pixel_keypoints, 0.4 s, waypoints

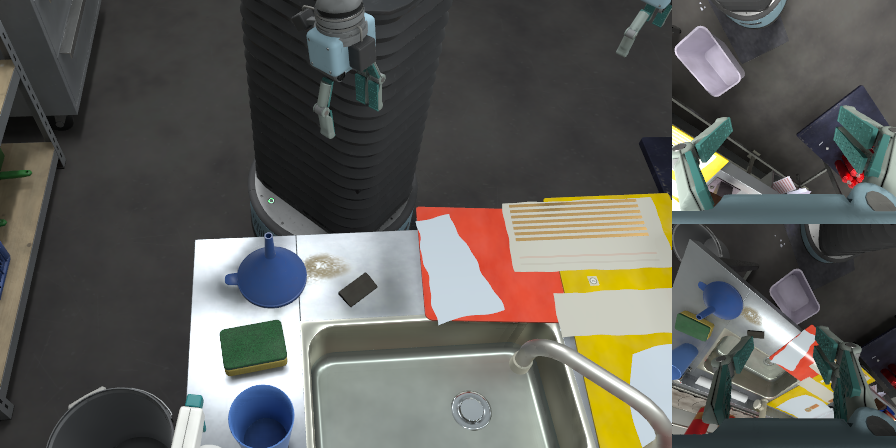R 18 -164 936, 9 64 76, 69 -59 42, 76. L 575 -356 1223, -4 57 82, 65 -61 46, 120. Camera 1714, 4 -57 -82

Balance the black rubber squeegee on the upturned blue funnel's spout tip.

R502386494500520472550465467 L826143500812196500781248500
